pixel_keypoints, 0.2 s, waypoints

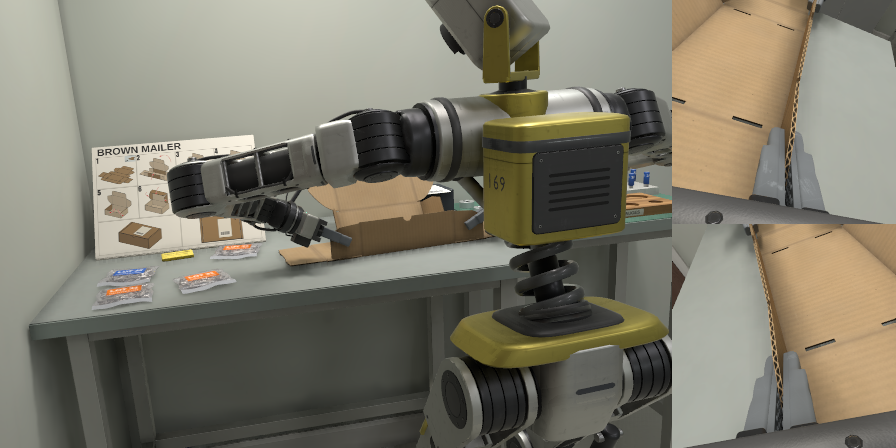R 315 -2 1388, -82 57 -6, -18 -15 97, 2. L 19 36 1310, 86 35 37, 34 13 -93, 2. Base. Camera 386, -7 -97 -23

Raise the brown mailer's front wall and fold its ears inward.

R672455499634500501630497495 L460492507509525502508521498 B500500500
